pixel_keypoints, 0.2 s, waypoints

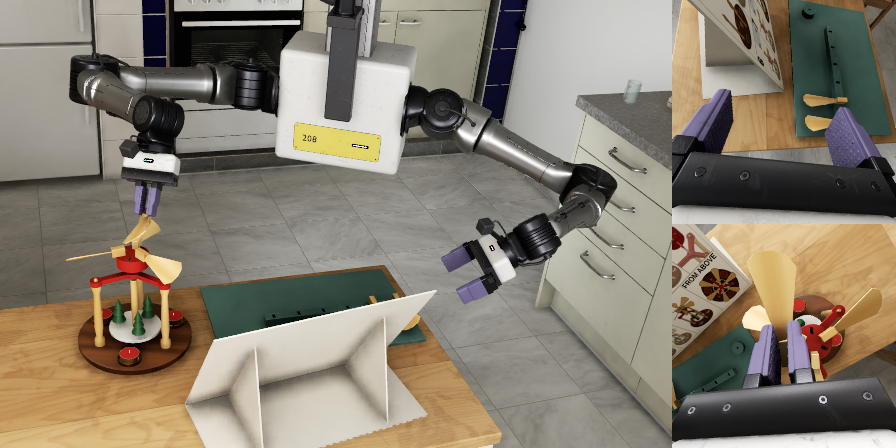R -352 -28 1552, -12 99 -9, -99 -12 3, 11. L 239 106 1649, -87 47 13, -17 -54 82, 94. Base. Camera 1101, 9 -86 -50

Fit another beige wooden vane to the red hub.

R299400500298495500284493500 L674536500 B500500500
